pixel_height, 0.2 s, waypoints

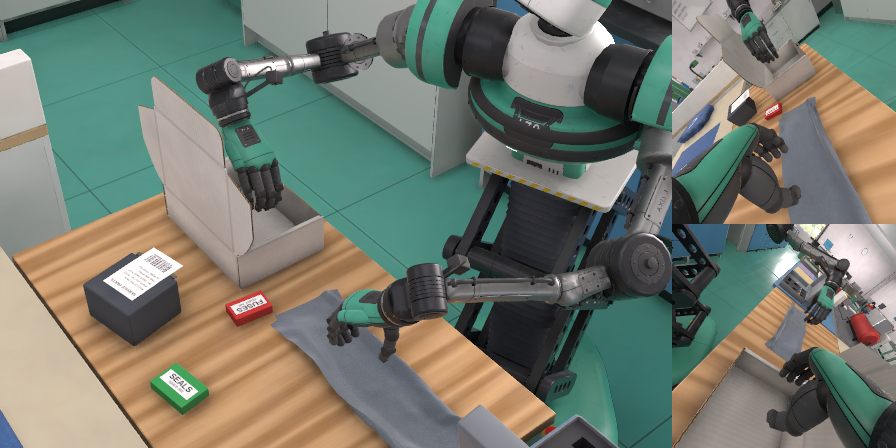R -135 1011 1329, 0 100 -2, 55 -2 -83, 50, tips 15 14 125, 21 79 126, 4 79 125, -12 80 121, -27 81 110. L 48 1056 1000, -4 100 1, 72 4 -69, 50, tips 15 -15 124, 21 -79 125, 3 -79 125, -13 -80 121, -27 -81 110. Base. Camera 1144, 0 63 77, 100 0 0

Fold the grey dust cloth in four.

R258188134501492500499t500501500m500500500r500499500l500500500 L363347072499517497501i500500500m500500500r500500500l500500500
